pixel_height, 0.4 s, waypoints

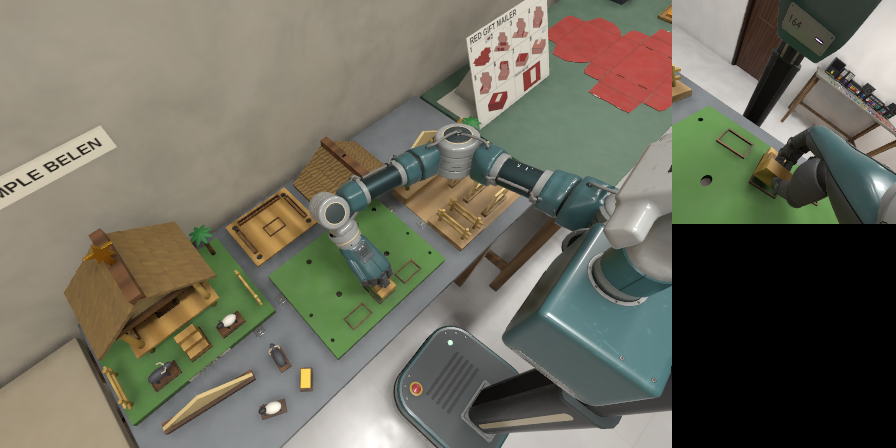R 76 816 345, 12 99 0, 68 -9 -73, 13, tips 16 32 124, 24 60 125, 6 59 125, -10 40 62, -20 38 54. Base. Camera 897, -2 86 51, 100 2 0

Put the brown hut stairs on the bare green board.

R374274075498497500487t501516494i499494498m500491496r500500500l501500500
